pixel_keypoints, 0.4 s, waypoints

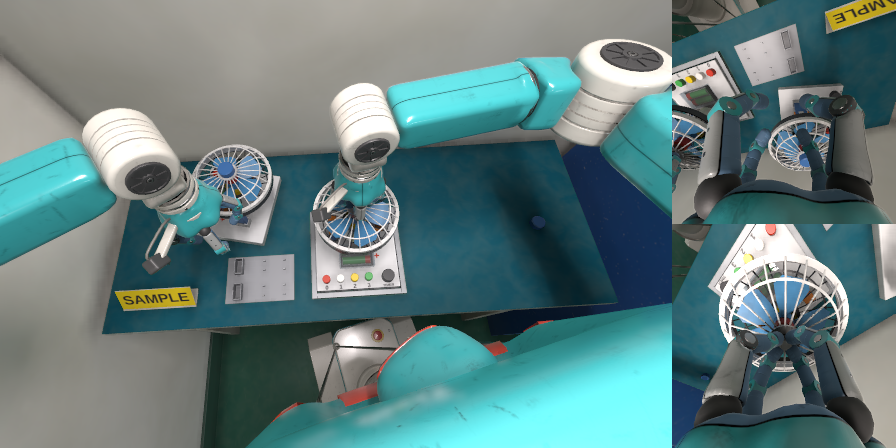R 38 -38 556, 3 35 93, -8 -93 35, 8, tips 0 -10 122, 12 0 122, 0 12 122, -10 0 122. L -200 9 510, 2 37 93, -85 50 -18, 49, tips 0 31 123, 31 0 123, 0 -31 123, -31 0 123. Base. Camera 694, -2 -38 -93

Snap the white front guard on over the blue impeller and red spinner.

R523421521521478519519464514t501526479i461502460m502461461r536502466 L344458500359523499399490501t500500500i500500500m500500500r500500500 B500500500
